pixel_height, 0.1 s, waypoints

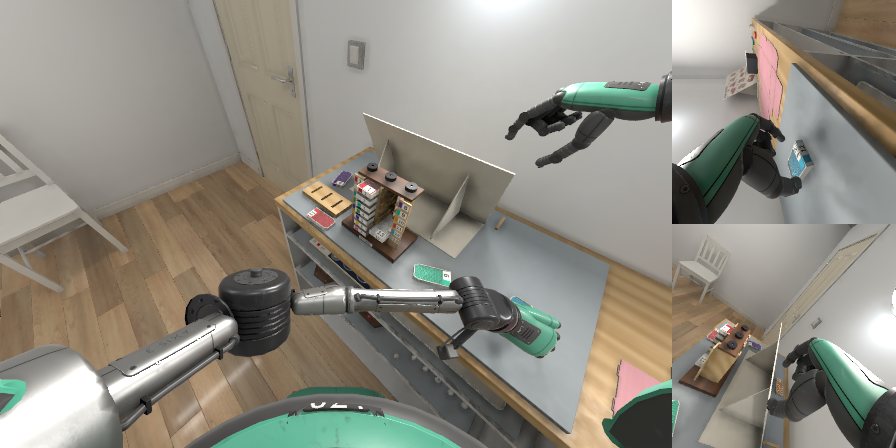R 345 202 374, -22 94 28, -60 -35 72, 35, tips 15 12 124, 15 81 125, 7 44 74, -10 40 66, -21 39 60. L 380 490 163, 51 70 50, -70 0 71, 40, tips 15 -9 124, 15 -84 125, 6 -44 74, -10 -40 66, -21 -39 59. Base. Head 0 45. Camera 543, 0 74 68, 100 0 0

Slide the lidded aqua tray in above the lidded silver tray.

R528146341500500500501t501500500i500500500m500500499r500499499l500500500 L509324028500500500492t500495500i500506500m500500499r500500500l501500499 E499500
